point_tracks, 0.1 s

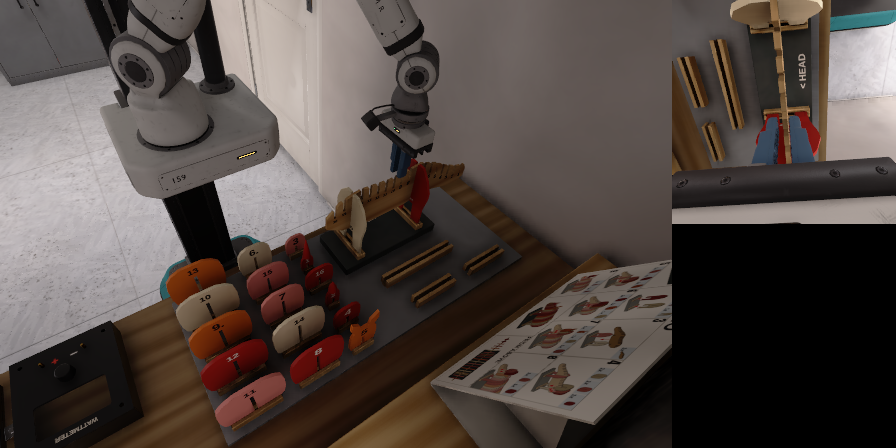R 135 -119 809, -2 67 75, -54 -64 55, 12. Base. Camera 1495, 3 -67 -74
0: (406.9, 119.4, 0.719)
1: (402.4, 172.1, 0.800)
2: (393.1, 163.9, 0.818)
base: (0.000, 0.000, 0.000)

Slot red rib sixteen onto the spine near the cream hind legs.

0: (397.3, 114.6, 0.685)
1: (394.4, 169.7, 0.767)
2: (384.9, 161.2, 0.784)
